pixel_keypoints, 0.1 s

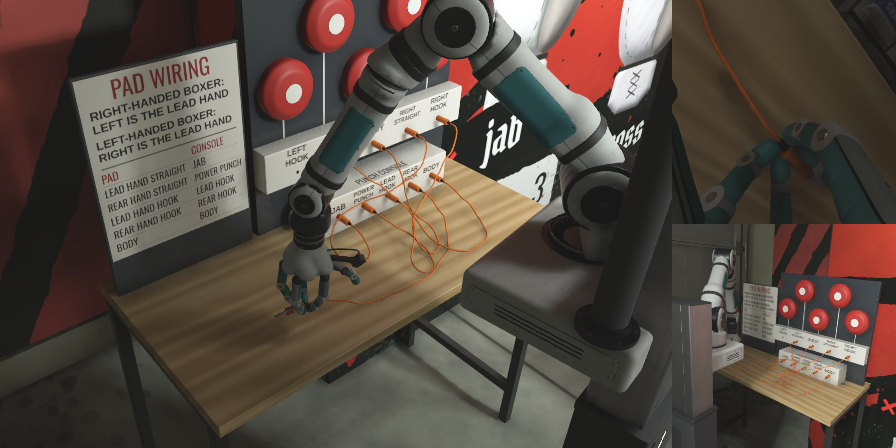R -62 158 1325, -7 84 54, -86 23 -46, 88, tips 0 -119 127, 12 -4 147, 13 13 146, -14 13 146, -12 -4 146. Base. Camera 942, 1 -83 -56

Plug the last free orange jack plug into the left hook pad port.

R477512506491580500448587514t500500500i500500500m485499495r515499495l499500500 B500500500
